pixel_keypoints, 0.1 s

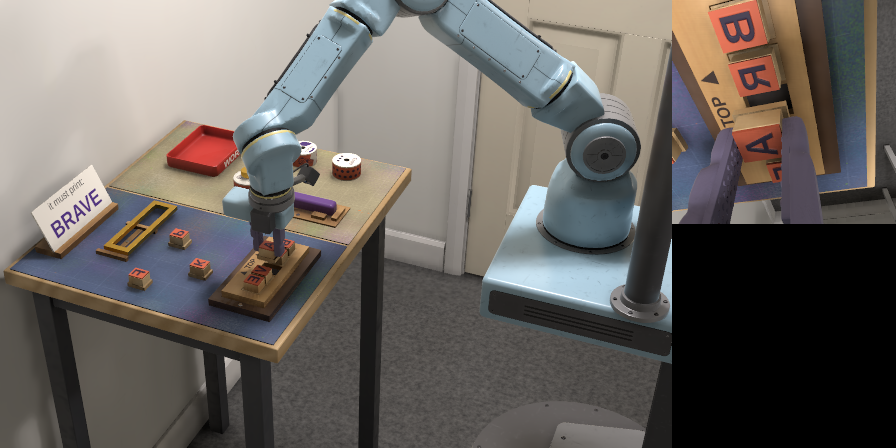R -94 36 1624, 3 79 61, 92 22 -33, 25. Base. Camera 991, 0 -84 -55

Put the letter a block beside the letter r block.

R433450503429538502449546504 B500500500
